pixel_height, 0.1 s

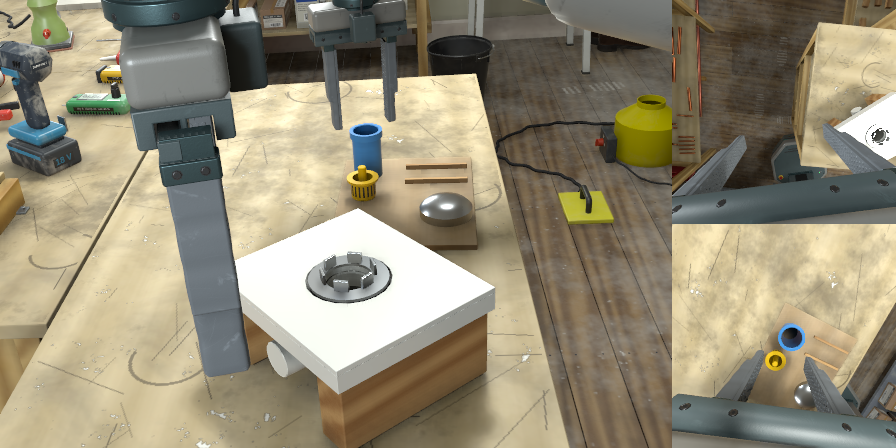R 2 490 1171, 0 100 -1, 98 0 21, 67. L -94 282 435, 0 100 0, -18 0 98, 128. Base. Camera 613, -4 50 87, 100 8 0

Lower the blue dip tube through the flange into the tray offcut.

R363111115501500500500 L215281331 B500500500
